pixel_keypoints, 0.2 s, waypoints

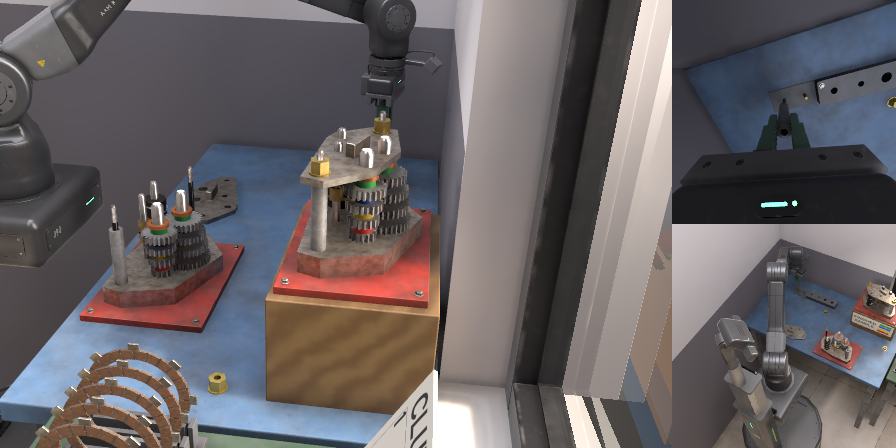R 90 -169 1404, -3 90 44, -30 41 -86, 17. Base. Camera 566, 3 -90 -44

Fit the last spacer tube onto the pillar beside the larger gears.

R547238480544333476542337486 B500500500
